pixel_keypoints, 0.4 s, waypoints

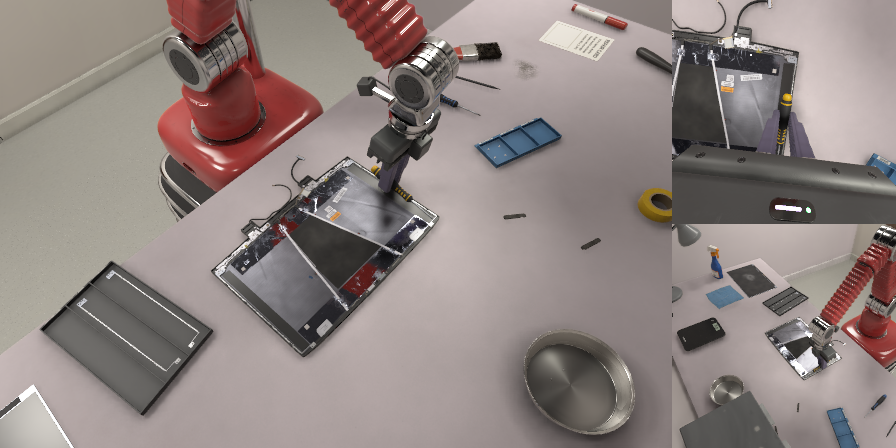R 103 -83 893, -7 47 88, 69 -61 38, 17. Camera 720, -6 -58 -82

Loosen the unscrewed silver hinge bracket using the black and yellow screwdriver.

R566376498549439501557430494
